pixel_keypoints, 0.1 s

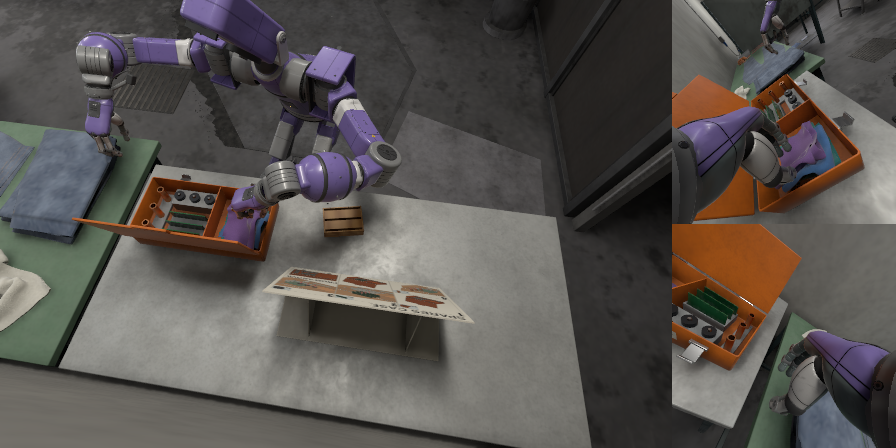R -622 -229 1018, -1 46 89, -24 86 -45, 40, tips 15 19 125, 24 75 126, 6 74 125, -10 41 66. L -219 -30 952, -1 47 88, 99 13 -6, 23, tips 15 -28 124, 23 -66 125, 6 -66 125, -10 -40 66. Base. Camera 955, 1 -46 -89

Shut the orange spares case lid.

R261335500292367502279394498t500500500i500500500m500500500r500500500 L409443495427483495409479496t500500500i500500500m500500500r500500500 B500500500
